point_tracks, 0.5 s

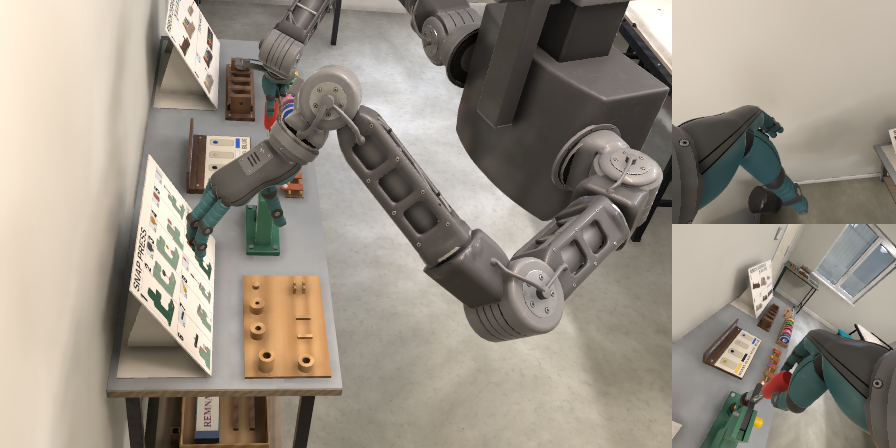R -148 -268 1734, -12 75 65, 1 -66 75, 18, tips 15 23 124, 16 68 125, 7 44 72, -10 40 64. L -129 5 1006, -12 75 65, 90 -20 39, 96, tips 15 12 123, 21 -106 124, 4 -106 125, -13 -107 122. Base. Camera 1319, 12 -75 -65
0: (273.6, 58.2, 1.656)
1: (269.2, 109.6, 1.720)
2: (270.4, 100.6, 1.748)
3: (0.015, 0.023, 0.124)
4: (0.016, 0.068, 0.125)
5: (0.007, 0.044, 0.072)
6: (-0.010, 0.040, 0.064)
10: (240.7, 153.5, 0.928)
11: (278.1, 218.2, 1.029)
12: (194.6, 236.0, 0.983)
13: (0.015, 0.012, 0.123)
14: (0.021, -0.106, 0.124)
15: (0.004, -0.106, 0.125)
16: (-0.013, -0.107, 0.122)
base: (0.000, 0.000, 0.000)

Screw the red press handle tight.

0: (273.8, 58.2, 1.655)
1: (274.0, 109.3, 1.723)
2: (266.5, 100.8, 1.745)
3: (0.015, 0.024, 0.124)
4: (0.014, 0.069, 0.125)
5: (0.006, 0.044, 0.074)
6: (-0.010, 0.040, 0.065)
10: (240.8, 153.7, 0.928)
11: (278.1, 218.4, 1.029)
12: (194.7, 236.2, 0.983)
